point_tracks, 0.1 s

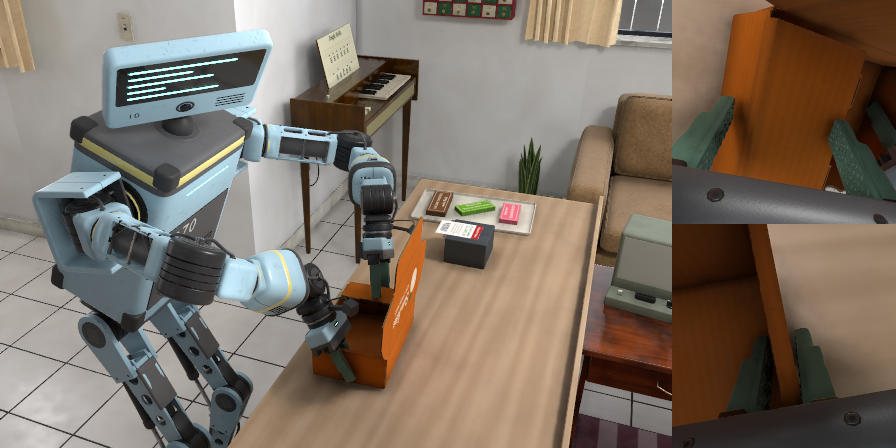R 31 303 1364, 47 88 11, -34 29 -89, 19. L 102 152 1516, 5 100 -3, -30 -1 -95, 76. Base. Camera 935, -2 -88 -47
0: (322.4, 320.9, 1.351)
1: (353.1, 366.6, 1.381)
2: (347.0, 376.1, 1.346)
10: (377.4, 237.3, 1.519)
11: (374.7, 291.8, 1.470)
12: (384.8, 288.3, 1.561)
base: (0.000, 0.000, 0.000)

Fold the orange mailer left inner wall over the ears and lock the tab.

0: (321.9, 322.3, 1.354)
1: (353.1, 367.9, 1.383)
2: (347.2, 377.1, 1.348)
10: (372.0, 243.1, 1.504)
11: (374.9, 300.0, 1.472)
12: (385.5, 289.7, 1.559)
base: (0.000, 0.000, 0.001)
